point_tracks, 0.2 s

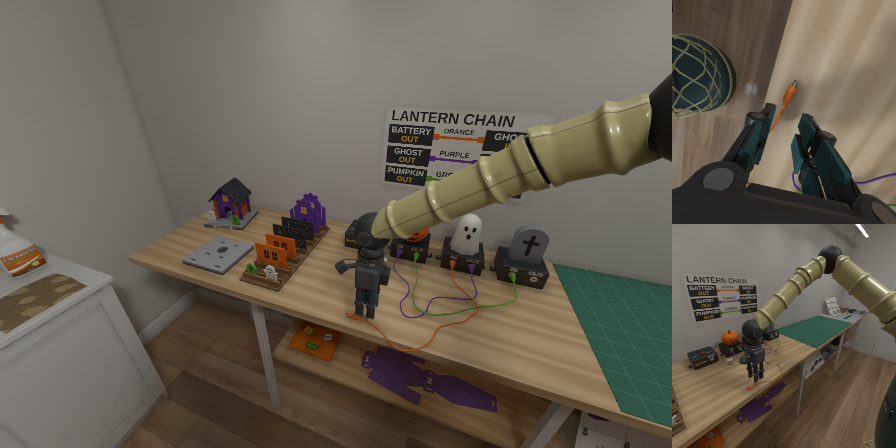R 83 217 735, 0 87 49, 34 -46 82, 32. Base. Camera 613, 0 -87 -49
0: (368.8, 268.7, 0.676)
1: (363.5, 311.0, 0.714)
2: (368.4, 297.2, 0.757)
base: (0.000, 0.000, 0.000)

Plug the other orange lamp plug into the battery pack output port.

0: (367.7, 270.4, 0.678)
1: (362.2, 312.4, 0.716)
2: (367.6, 298.7, 0.759)
